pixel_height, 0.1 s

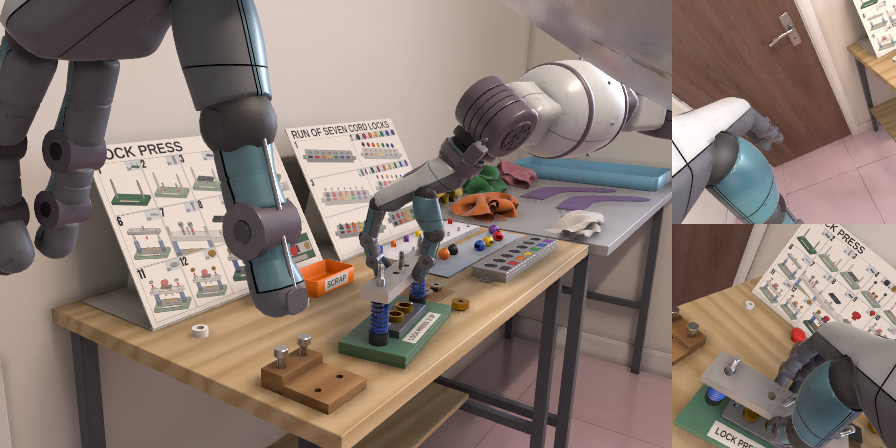R 101 279 860, 0 100 0, -90 0 44, 34, tips 21 32 153, 34 86 154, 9 86 154. L -86 81 269, 0 100 0, 88 0 -47, 119, tips 22 14 152, 30 -130 154, 6 -130 154. Base. Camera 387, 0 24 97, 100 -2 0

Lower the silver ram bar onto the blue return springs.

R401266107500500500498t500499500i500501500m500501500 L143249306 B500500500
